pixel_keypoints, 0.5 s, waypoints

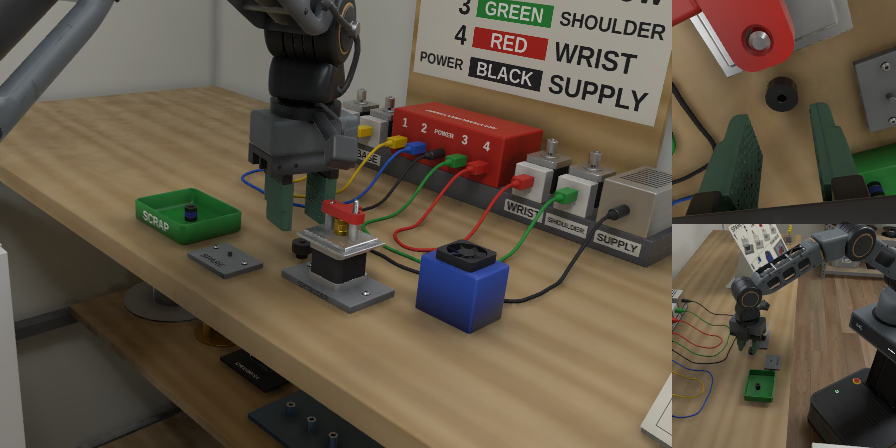R -38 -13 768, -8 92 37, -85 13 -51, 34. Camera 1193, 7 -93 -36

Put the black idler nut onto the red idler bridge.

R473353503
